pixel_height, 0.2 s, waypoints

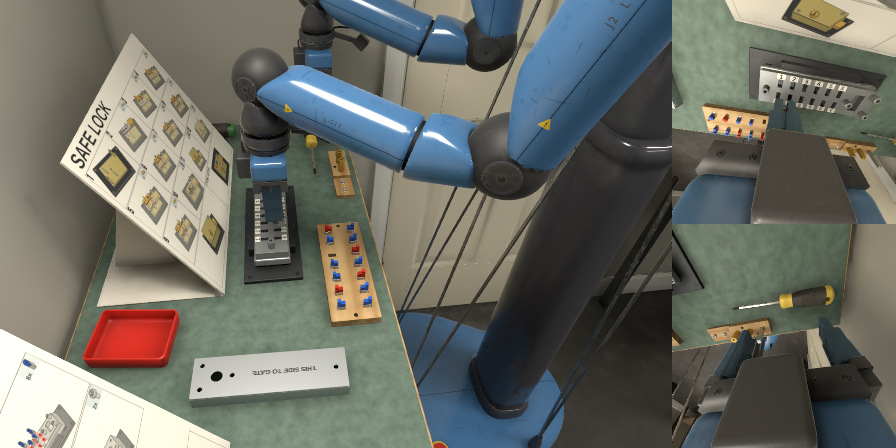R -30 461 901, 0 100 0, -13 0 99, 94. L -90 481 565, 0 100 0, -13 0 99, 5. Base. Camera 575, 1 67 74, 100 -2 0

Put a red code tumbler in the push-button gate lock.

R317102114 L259208095500500501495 B500500500
